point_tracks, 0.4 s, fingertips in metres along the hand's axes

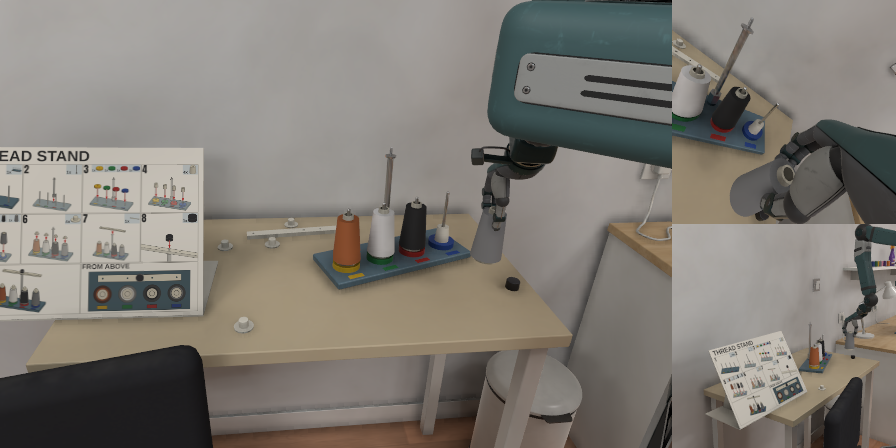R 291 -13 874, -3 90 44, 11 -43 89, 37, tips 15 21 124, 24 73 125, 6 73 125. Base. Camera 1309, 3 -90 -44
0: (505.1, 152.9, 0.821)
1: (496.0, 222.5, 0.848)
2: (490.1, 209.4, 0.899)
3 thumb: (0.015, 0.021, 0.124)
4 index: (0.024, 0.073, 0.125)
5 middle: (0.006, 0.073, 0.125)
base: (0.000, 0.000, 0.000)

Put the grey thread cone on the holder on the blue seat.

0: (483.8, 110.0, 0.867)
1: (475.9, 176.0, 0.901)
2: (471.0, 168.4, 0.939)
3 thumb: (0.016, 0.031, 0.122)
4 index: (0.023, 0.068, 0.124)
5 middle: (0.006, 0.068, 0.124)
